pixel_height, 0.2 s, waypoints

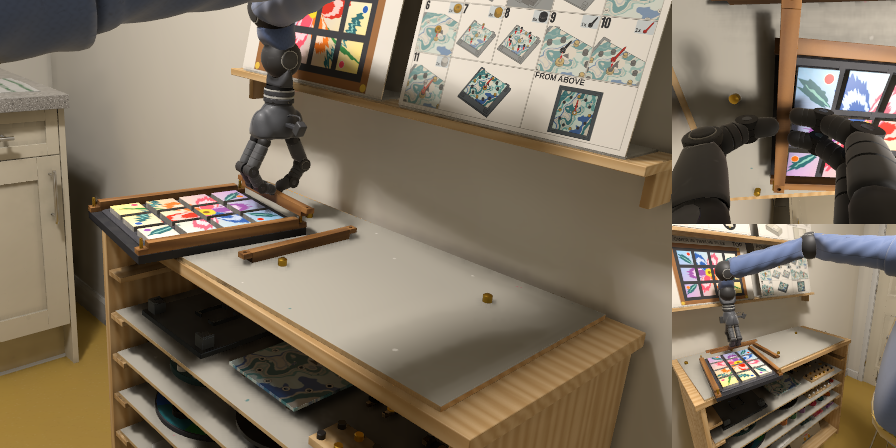R -99 420 1386, -2 100 -1, -81 -2 -59, 10, tips 0 -18 159, 15 15 160, -15 15 160. Base. Camera 493, 2 33 94, 100 -7 0

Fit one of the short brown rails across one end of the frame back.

R270185075501500499490t500509495i500494496m500494496 B500500500
